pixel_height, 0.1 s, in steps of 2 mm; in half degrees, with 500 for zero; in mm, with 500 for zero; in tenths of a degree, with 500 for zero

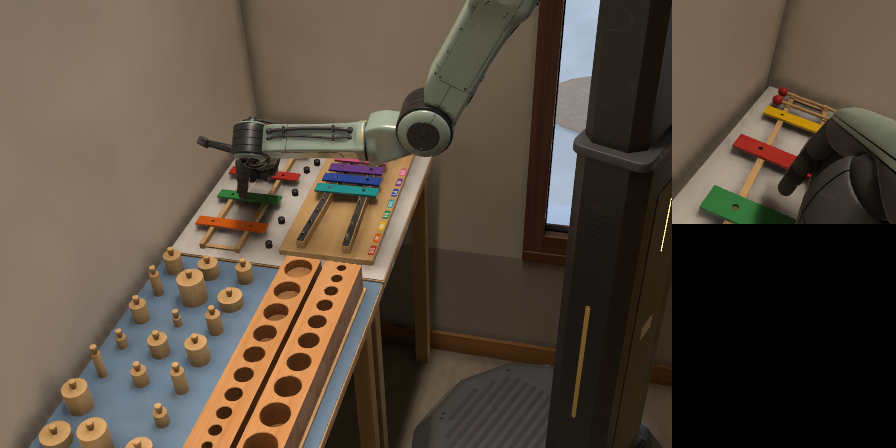R -275 1019 1532, -30 94 16, 32 -6 95, 21, tips 19 29 148, 20 84 150, 8 52 89, -13 48 80. Base. Camera 1814, -5 60 80, 100 8 0

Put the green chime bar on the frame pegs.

R247185395500500501501t500500500i500500500m500500500r500500500 B500500500
